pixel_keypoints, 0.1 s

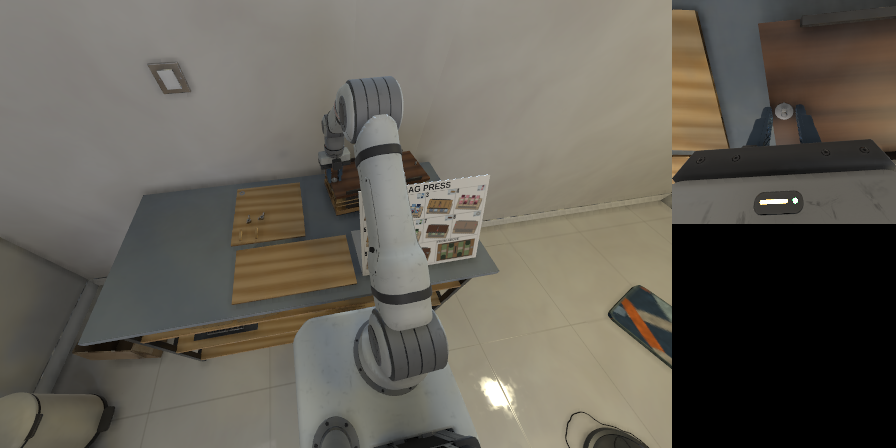R -6 -182 928, 0 60 80, 96 -22 17, 30. Base. Head -10 53. Camera 755, 0 -60 -80

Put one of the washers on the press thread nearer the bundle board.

R497392499490432498504428500 B500500500
